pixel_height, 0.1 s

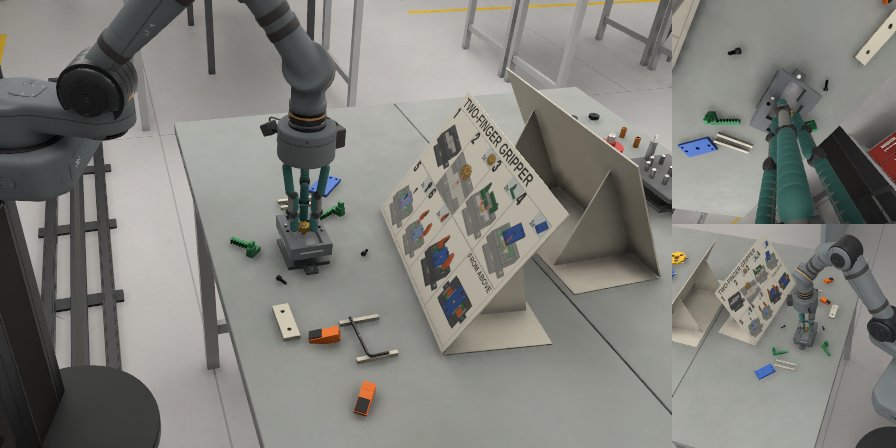R -20 703 1013, 0 100 0, 6 0 -100, 25. Base. Camera 777, 3 57 82, 100 -6 0

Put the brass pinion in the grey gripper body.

R303222070500500500490 B500500500
